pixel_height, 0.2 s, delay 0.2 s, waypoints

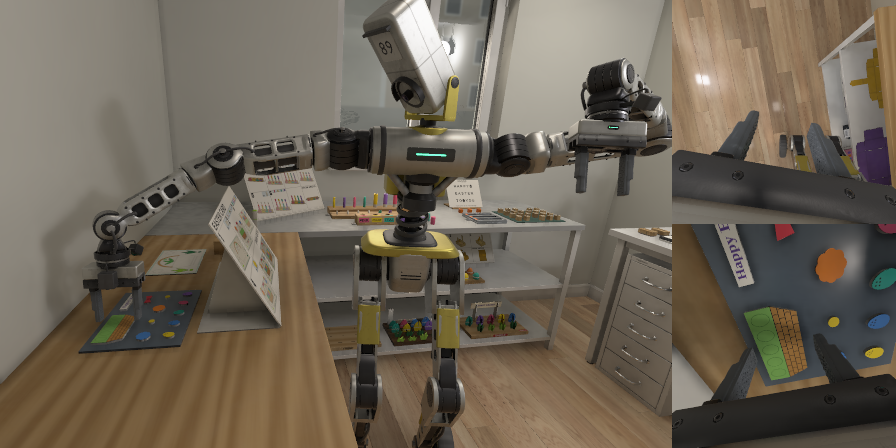R -481 456 733, 2 99 -11, 99 0 16, 69. L 500 112 664, -7 94 -34, -98 0 20, 60. Base. Camera 495, 1 29 96, 100 -4 0

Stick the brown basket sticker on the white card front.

R115317034500500500500 L601187383 B500500500
